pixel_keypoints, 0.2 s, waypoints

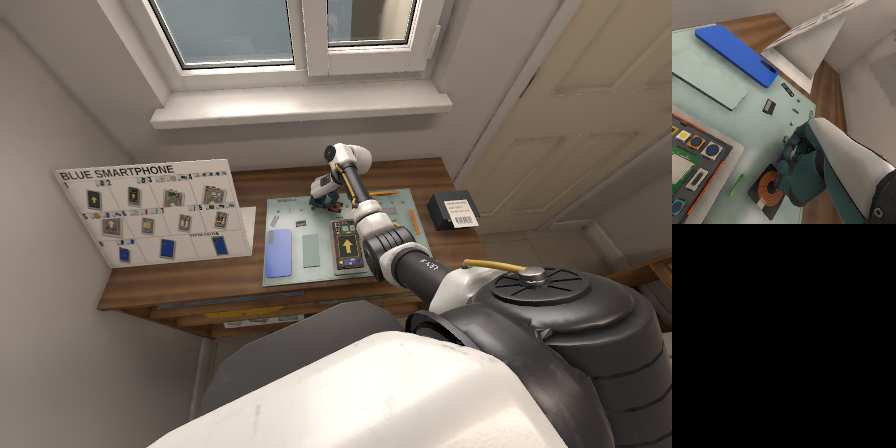R -41 -60 853, 3 53 85, -100 6 0, 0, tips 17 37 106, 19 56 109, 7 44 74, -9 40 66, -21 39 60. Base. Camera 708, 1 -53 -85

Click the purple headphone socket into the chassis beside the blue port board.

R485439500t500499500i500498498m500500499r500500499l500500499
